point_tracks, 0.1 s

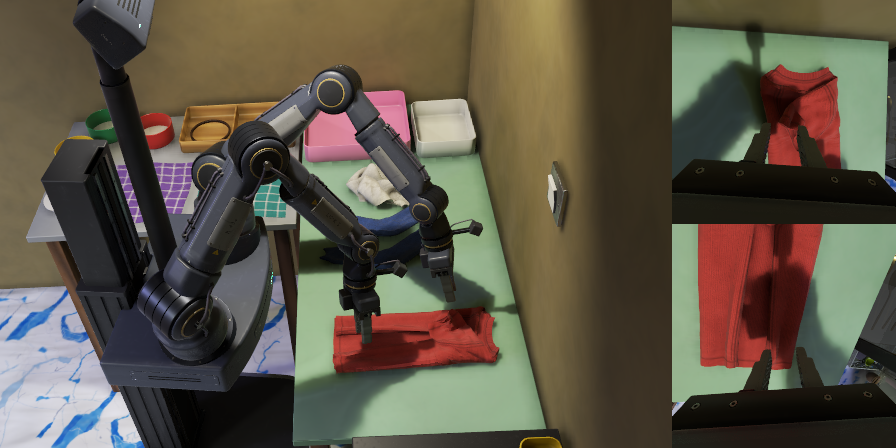R 60 235 1624, 7 88 47, 29 44 -85, 32. L 259 152 1693, 27 87 41, -17 46 -87, 34. Base. Camera 1368, -6 -73 -68
0: (359.7, 284.8, 1.567)
1: (358.7, 324.7, 1.646)
2: (366.4, 338.0, 1.602)
10: (438.1, 244.7, 1.644)
11: (449.0, 296.9, 1.670)
12: (449.8, 284.0, 1.717)
base: (0.000, 0.000, 0.000)

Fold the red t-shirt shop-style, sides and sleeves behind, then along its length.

0: (369.9, 288.1, 1.549)
1: (368.2, 325.1, 1.635)
2: (379.7, 339.9, 1.591)
10: (443.0, 243.7, 1.636)
11: (450.8, 295.6, 1.669)
12: (455.2, 281.6, 1.712)
